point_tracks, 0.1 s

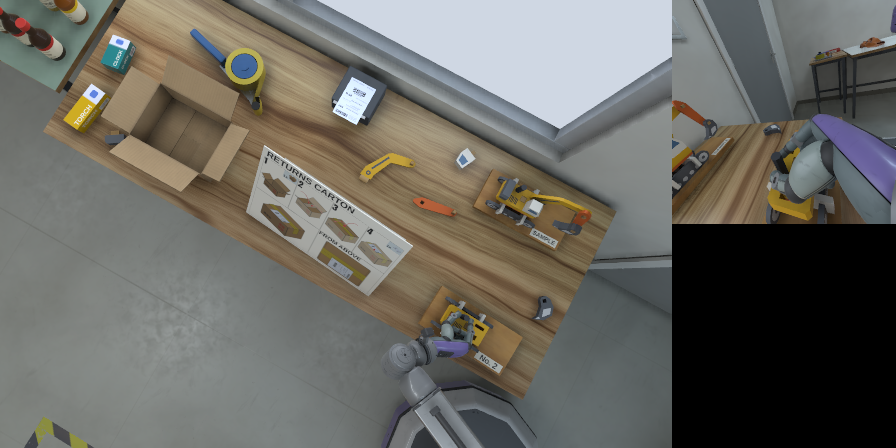R 327 243 1276, 41 -63 66, 85 52 -4, 4, tips 14 31 122, 16 67 123, 7 33 79, -8 30 72, -18 31 64. Base. Camera 1416, 1 -10 -99
0: (450.6, 355.9, 1.197)
1: (458.8, 315.7, 1.276)
2: (466.9, 320.7, 1.275)
3: (0.014, 0.031, 0.122)
4: (0.016, 0.067, 0.123)
5: (0.007, 0.033, 0.079)
6: (-0.008, 0.030, 0.072)
7: (-0.018, 0.031, 0.064)
base: (0.000, 0.000, 0.000)

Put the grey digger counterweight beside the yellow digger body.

0: (450.5, 356.3, 1.196)
1: (458.1, 315.6, 1.276)
2: (467.4, 321.4, 1.275)
3: (0.015, 0.029, 0.122)
4: (0.016, 0.068, 0.123)
5: (0.006, 0.036, 0.085)
6: (-0.009, 0.031, 0.076)
7: (-0.018, 0.031, 0.068)
